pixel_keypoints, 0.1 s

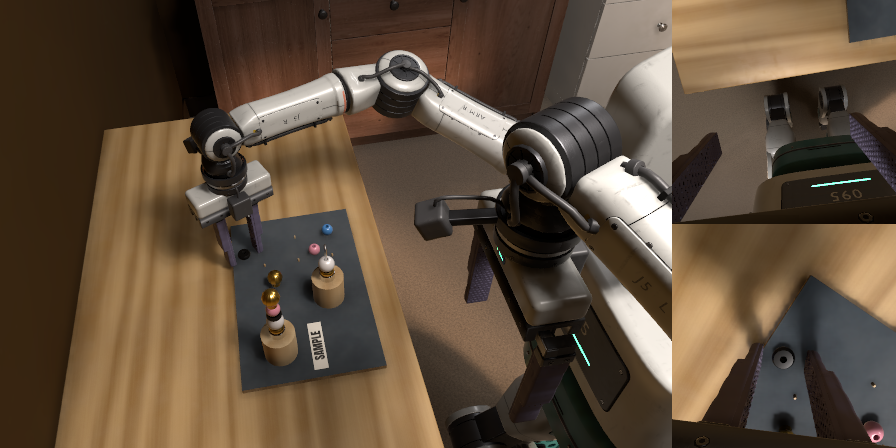R -163 49 1038, 4 68 73, 83 -43 36, 42. L 166 125 598, 4 68 73, -16 -72 68, 128. Base. Camera 807, -4 -68 -73

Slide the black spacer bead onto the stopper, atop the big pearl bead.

R395468500400545505414534494
